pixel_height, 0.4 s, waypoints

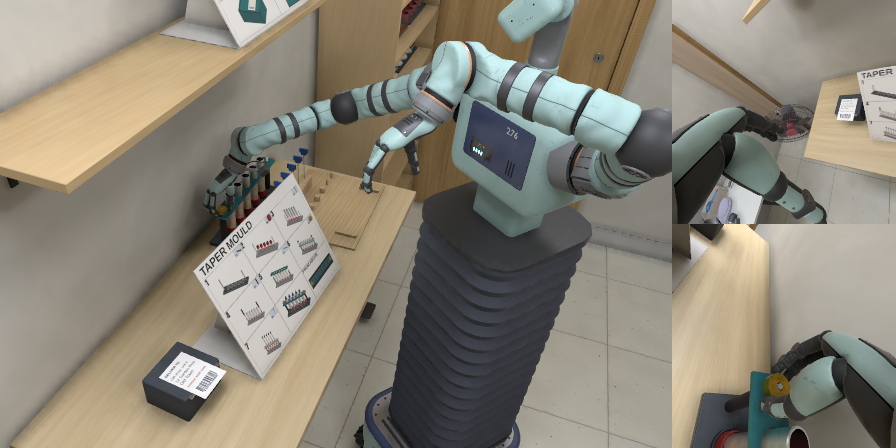R -265 940 1262, -1 100 0, -79 -1 -61, 26, tips 13 20 105, 20 58 106, 5 58 105. L 116 516 801, 0 100 0, 86 0 51, 81, tips 13 10 103, 18 -89 104, 3 -90 105. Base. Camera 1067, 3 61 79, 100 -5 0

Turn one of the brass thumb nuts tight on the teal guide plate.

R221208127500509499480t503531487i498485495m499486493 L391176551500500500500 B500500500
